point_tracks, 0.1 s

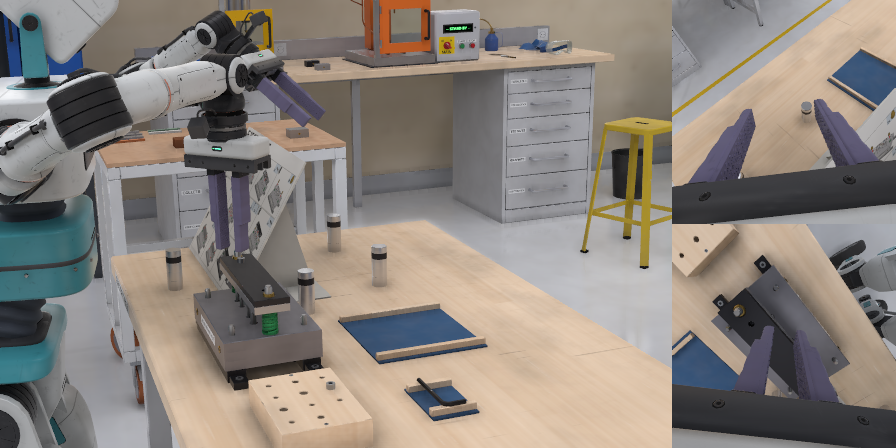R -161 28 1553, 3 96 27, -87 -11 48, 25. L -50 -214 1966, 74 67 -9, -34 26 -91, 72. Base. Camera 636, -3 -96 -27
0: (226.6, 165.1, 1.521)
1: (243.2, 242.4, 1.542)
2: (219.4, 239.1, 1.564)
10: (264.6, 74.3, 1.976)
11: (300.9, 118.0, 1.924)
12: (317.6, 110.6, 2.007)
base: (0.000, 0.000, 0.000)

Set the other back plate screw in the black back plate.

0: (231.8, 175.8, 1.481)
1: (250.2, 254.5, 1.504)
2: (222.5, 252.2, 1.520)
10: (264.7, 74.3, 1.976)
11: (301.0, 117.9, 1.924)
12: (317.8, 110.6, 2.007)
